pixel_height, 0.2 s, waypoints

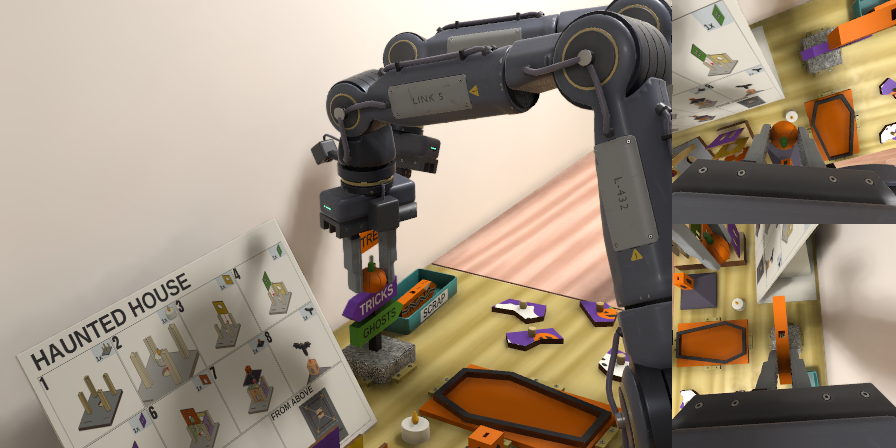R 37 584 1417, -23 91 -34, -82 1 57, 15. L 13 585 1229, 0 100 -1, 86 0 52, 35. Base. Camera 803, -2 38 92, 100 5 0

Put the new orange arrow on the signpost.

R382224209500500500493 L371276218500500500492 B500500500
